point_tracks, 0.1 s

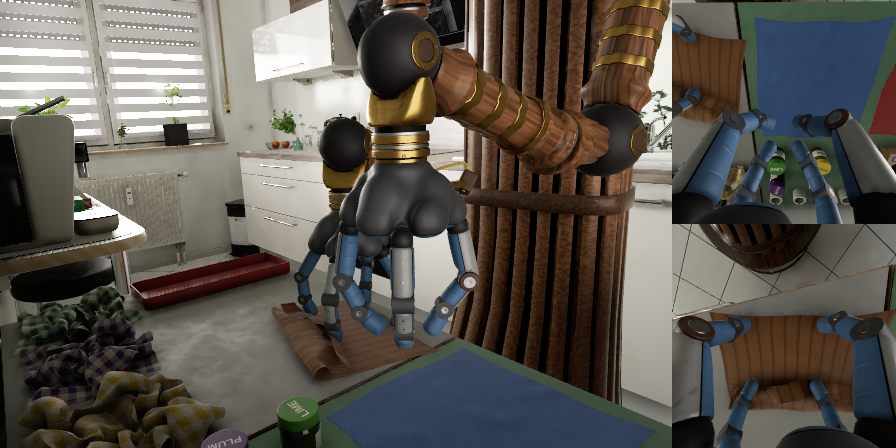R 27 150 781, 5 98 22, -36 22 -91, 130, tips 0 -75 179, 74 0 179, 1 75 179, -74 0 179. L 77 108 517, 5 97 22, 99 -2 -16, 40, tips 0 30 179, 30 -1 179, 0 -30 179, -30 0 179. Base. Camera 1100, -5 -97 -22
0: (348.0, 242.9, 0.755)
1: (364.3, 294.9, 0.849)
2: (334.9, 329.6, 0.714)
3: (0.000, -0.075, 0.179)
4: (0.074, 0.000, 0.179)
5: (0.001, 0.075, 0.179)
6: (-0.074, 0.000, 0.179)
10: (401.0, 214.9, 0.491)
11: (430.4, 319.2, 0.512)
12: (376.8, 318.5, 0.522)
13: (0.000, 0.030, 0.179)
14: (0.030, -0.001, 0.179)
15: (0.000, -0.030, 0.179)
16: (-0.030, 0.000, 0.179)
base: (0.000, 0.000, 0.000)

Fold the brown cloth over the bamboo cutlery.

0: (349.8, 242.7, 0.757)
1: (366.0, 294.5, 0.851)
2: (336.9, 329.3, 0.715)
3: (0.000, -0.074, 0.179)
5: (0.000, 0.075, 0.179)
6: (-0.075, 0.000, 0.179)
10: (401.0, 214.9, 0.491)
11: (430.5, 319.2, 0.512)
12: (376.8, 318.5, 0.522)
14: (0.030, 0.000, 0.179)
